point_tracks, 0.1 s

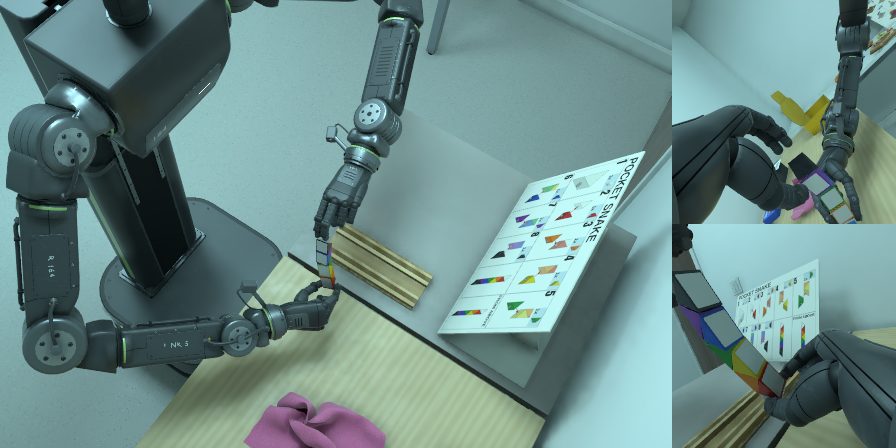R -14 118 1295, 43 -49 76, 90 22 -37, 10, tips 13 23 104, 13 54 105, 5 38 53, -9 36 47, -18 35 43. L -13 6 1205, -22 86 46, 38 -36 85, 42, tips 12 -12 104, 20 -66 105, 5 -67 105, -8 -34 55, -18 -33 50. Base. Camera 1292, 5 -47 -88
0: (297.4, 324.0, 1.204)
1: (320.5, 283.6, 1.301)
2: (334.8, 287.6, 1.289)
3: (0.013, 0.023, 0.104)
4: (0.013, 0.054, 0.105)
5: (0.005, 0.038, 0.053)
6: (-0.009, 0.036, 0.047)
7: (-0.018, 0.035, 0.043)
10: (343.0, 164.7, 1.149)
11: (334.4, 219.9, 1.231)
12: (320.7, 232.9, 1.179)
13: (0.012, -0.012, 0.104)
14: (0.020, -0.066, 0.105)
15: (0.005, -0.067, 0.105)
16: (-0.008, -0.034, 0.055)
17: (-0.018, -0.033, 0.050)
base: (0.000, 0.000, 0.000)

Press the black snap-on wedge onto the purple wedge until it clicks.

0: (297.4, 324.1, 1.204)
1: (322.9, 284.3, 1.299)
2: (332.4, 287.0, 1.291)
3: (0.014, 0.038, 0.100)
4: (0.015, 0.040, 0.101)
6: (-0.009, 0.035, 0.047)
10: (341.1, 168.9, 1.154)
11: (332.8, 224.4, 1.234)
12: (319.2, 237.3, 1.181)
16: (-0.008, -0.034, 0.054)
